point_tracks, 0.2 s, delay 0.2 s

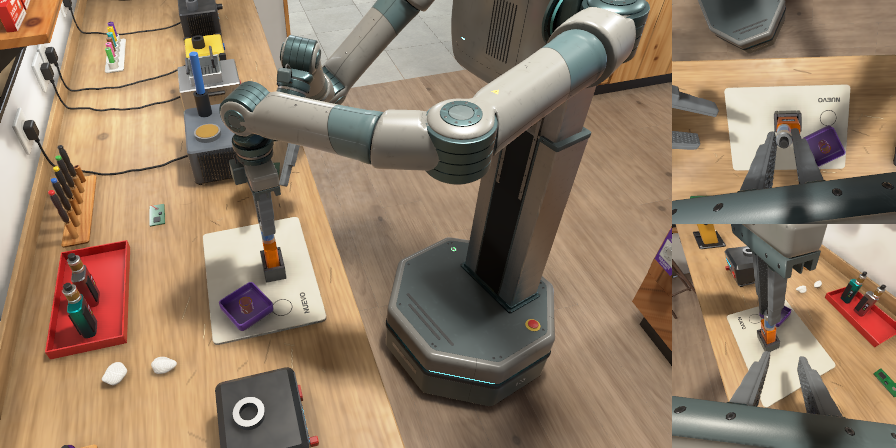R -132 -96 1149, -23 97 3, -93 -23 28, 44. L -135 -2 1075, 3 71 70, 35 65 -67, 24. Base. Camera 881, -4 -72 -70
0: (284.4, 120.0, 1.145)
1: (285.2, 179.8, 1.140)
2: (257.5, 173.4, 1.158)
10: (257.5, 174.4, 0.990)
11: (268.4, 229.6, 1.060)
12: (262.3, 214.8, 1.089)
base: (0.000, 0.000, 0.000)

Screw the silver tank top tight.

0: (284.5, 120.2, 1.145)
1: (285.3, 179.9, 1.140)
2: (257.5, 173.6, 1.158)
10: (256.6, 174.6, 0.990)
11: (262.1, 233.2, 1.054)
12: (267.9, 211.9, 1.095)
